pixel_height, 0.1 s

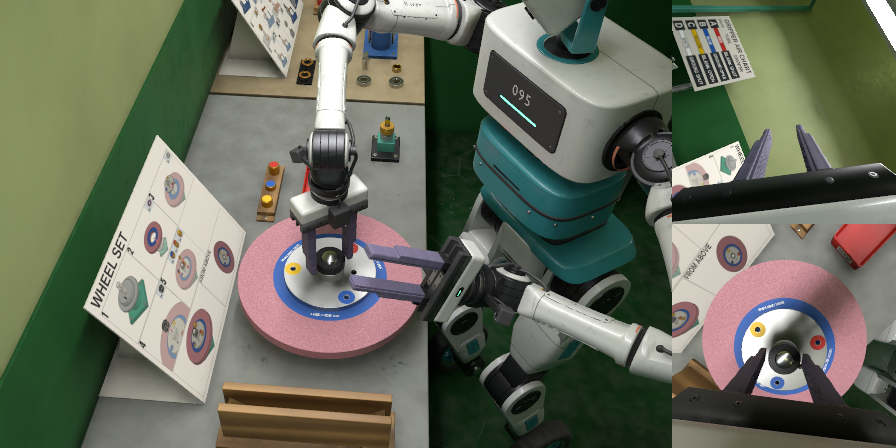R -7 958 848, 0 100 0, 87 0 50, 65. L 47 740 637, -88 -43 -20, 38 -89 24, 45. Base. Camera 1102, 0 71 70, 100 -1 0

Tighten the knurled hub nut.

R328257143500451500502 L366267362
